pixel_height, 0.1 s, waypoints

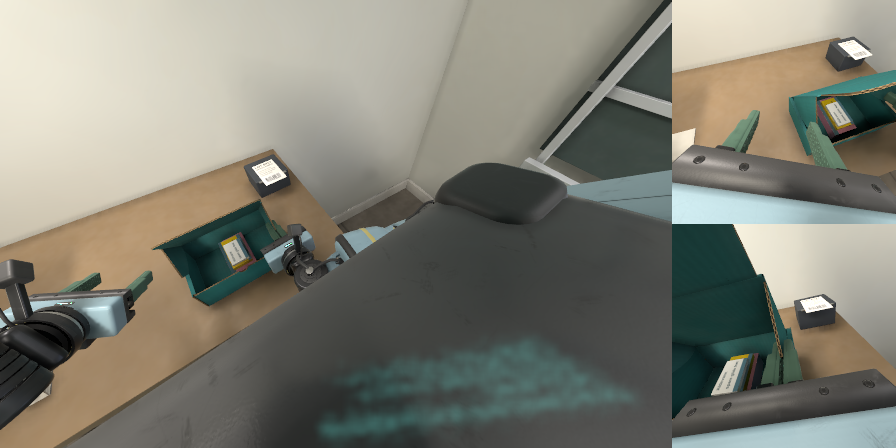R -165 469 341, -58 17 80, 81 -2 59, 2. L -381 375 157, -26 58 77, 96 22 15, 66. Base. Camera 586, 0 80 60, 100 0 0

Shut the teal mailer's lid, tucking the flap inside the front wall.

R271226118500500500501 L107256245484522506500 B500500500
